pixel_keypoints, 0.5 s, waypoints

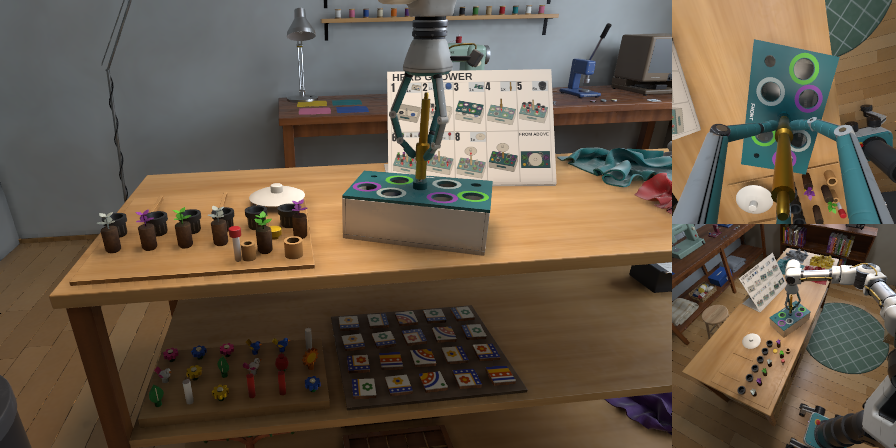R 164 -136 895, 2 91 41, -61 33 -72, 19, tips 0 -16 199, 14 8 199, -14 8 199. Base. Camera 408, -2 -91 -41

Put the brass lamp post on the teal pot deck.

R589297501589391493581395508t500517494i478486490m523485490
